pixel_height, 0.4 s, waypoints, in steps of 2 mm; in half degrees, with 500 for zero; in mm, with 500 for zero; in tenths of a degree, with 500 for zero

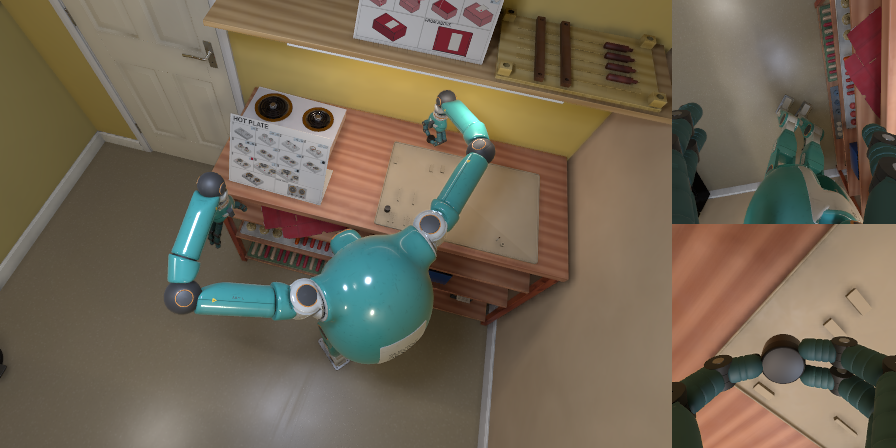R 461 1321 1118, 0 100 2, 53 1 -85, 26, tips 0 -24 130, 12 19 131, -12 19 131. L -304 1122 576, 0 100 0, 52 0 85, 126, tips 0 75 145, 12 -74 147, -12 -74 147. Base. Camera 2313, 3 89 46, 100 -3 0

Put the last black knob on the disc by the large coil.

R430138496500500500486t500508497i500494498m500492497 L229224595 B524519551
